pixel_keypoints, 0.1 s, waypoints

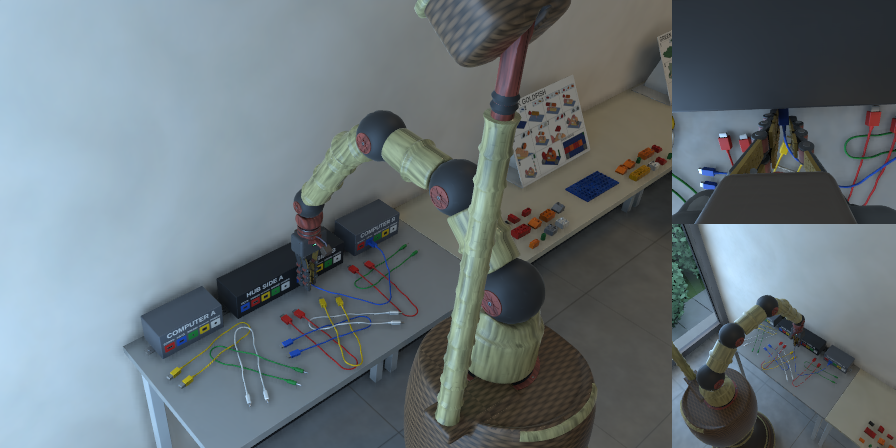R -79 162 2047, -3 79 61, 76 -38 53, 15. Base. Camera 1423, 3 -79 -61

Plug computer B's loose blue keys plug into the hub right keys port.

R469530504465581505473575502 B500500500
